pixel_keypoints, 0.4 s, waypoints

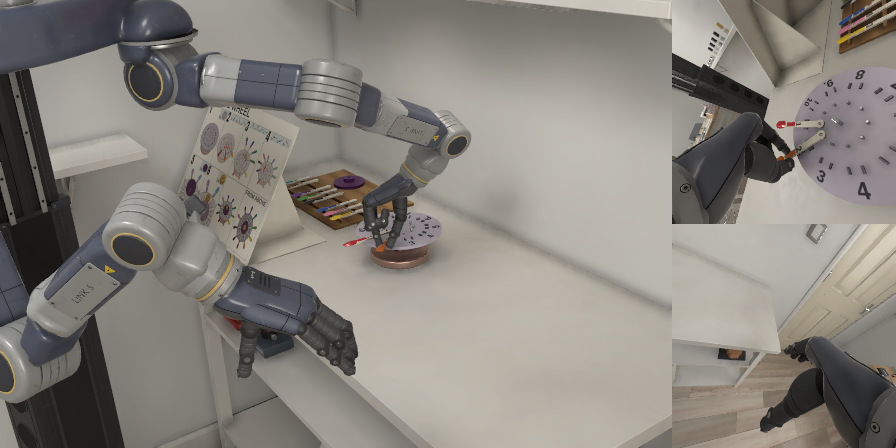R -47 155 862, 15 86 49, 99 -16 -2, 96, tips 15 -12 123, 21 106 124, 4 106 125, -13 107 122, -28 104 102. L 91 32 1436, 0 97 22, 95 7 -29, 0, tips 15 -36 124, 16 -56 126, 7 -44 67, -9 -40 60, -21 -39 55. Base. Camera 1496, -7 -91 -41

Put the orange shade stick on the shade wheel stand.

R439571500409713500508689500 L549433503552527502542526502t501493498i501508498m500500500r500500500l500500500 B500500500
